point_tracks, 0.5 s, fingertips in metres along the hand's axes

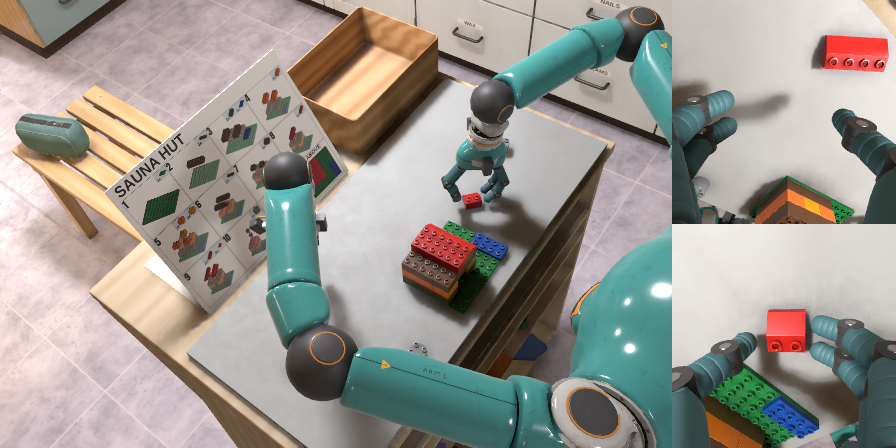R 263 -59 1316, 2 61 79, 99 -13 8, 42, tips 0 -30 145, 12 29 147, -12 29 147. L -43 68 1199, 12 60 79, 7 -80 59, 75, tips 0 47 146, 12 -46 146, -12 -45 146. Base. Camera 1951, -13 -59 -80
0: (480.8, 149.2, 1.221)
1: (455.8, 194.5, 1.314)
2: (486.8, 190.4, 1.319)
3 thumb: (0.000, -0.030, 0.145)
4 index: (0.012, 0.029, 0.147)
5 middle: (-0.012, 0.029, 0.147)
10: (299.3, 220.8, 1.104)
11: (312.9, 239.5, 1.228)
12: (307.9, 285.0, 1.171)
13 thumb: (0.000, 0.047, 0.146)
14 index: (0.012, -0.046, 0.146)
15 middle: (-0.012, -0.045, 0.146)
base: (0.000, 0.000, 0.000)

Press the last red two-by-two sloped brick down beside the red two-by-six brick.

0: (481.0, 152.9, 1.229)
1: (462.7, 196.9, 1.323)
2: (480.0, 194.6, 1.326)
3 thumb: (0.000, -0.026, 0.145)
4 index: (0.012, 0.018, 0.147)
5 middle: (-0.012, 0.018, 0.147)
10: (299.4, 220.9, 1.104)
11: (313.1, 239.6, 1.228)
12: (308.0, 285.0, 1.171)
15 middle: (-0.012, -0.046, 0.146)
